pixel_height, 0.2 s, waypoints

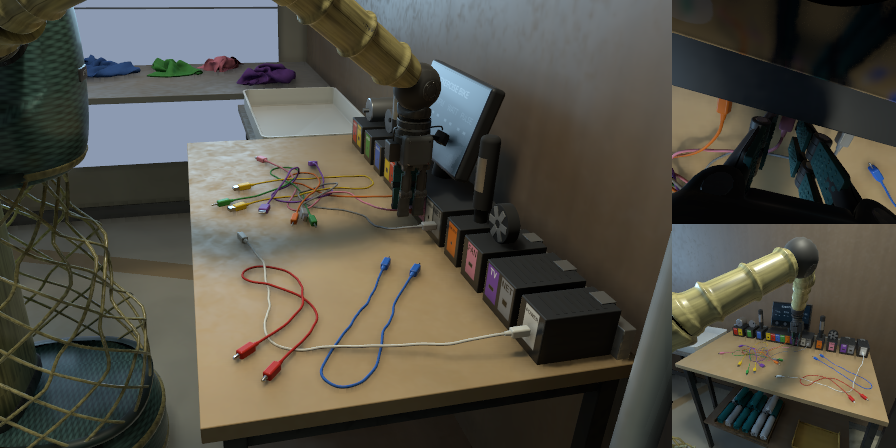R 151 472 1094, 0 100 0, 22 0 -97, 25. Base. Camera 523, 1 43 90, 100 -2 0

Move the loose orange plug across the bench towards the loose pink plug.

R404193071500503500500 B500500500
